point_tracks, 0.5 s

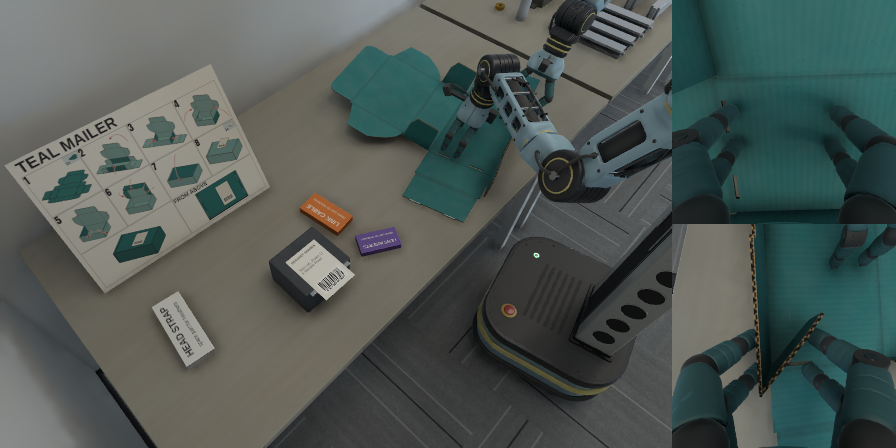R 479 -310 1215, -33 76 56, -83 -52 22, 39, tips 19 -27 131, 19 28 132, -19 25 131, -19 -26 131. L 310 -217 1191, -15 49 86, 55 -69 48, 81, tips 19 48 131, 19 -49 131, -19 -49 131, -19 49 131. Base. Camera 1619, -1 -58 -81
0: (549.1, 57.3, 1.147)
1: (532.5, 107.4, 1.209)
2: (511.4, 96.8, 1.222)
3: (0.019, -0.027, 0.131)
4: (0.019, 0.028, 0.132)
5: (-0.019, 0.025, 0.131)
6: (-0.019, -0.026, 0.131)
10: (477.9, 102.9, 1.088)
11: (466.9, 124.8, 1.216)
12: (449.9, 148.8, 1.167)
13: (0.019, 0.048, 0.131)
14: (0.019, -0.049, 0.131)
15: (-0.019, -0.049, 0.131)
16: (-0.019, 0.049, 0.131)
base: (0.000, 0.000, 0.000)

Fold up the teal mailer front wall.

0: (554.7, 35.2, 1.137)
1: (540.0, 88.1, 1.196)
2: (514.1, 75.3, 1.212)
3: (0.019, -0.036, 0.130)
4: (0.019, 0.033, 0.131)
5: (-0.019, 0.033, 0.131)
6: (-0.019, -0.033, 0.131)
10: (477.4, 105.9, 1.094)
11: (466.3, 127.2, 1.222)
12: (449.3, 151.3, 1.173)
13: (0.019, 0.049, 0.131)
15: (-0.019, -0.033, 0.133)
16: (-0.019, 0.037, 0.133)
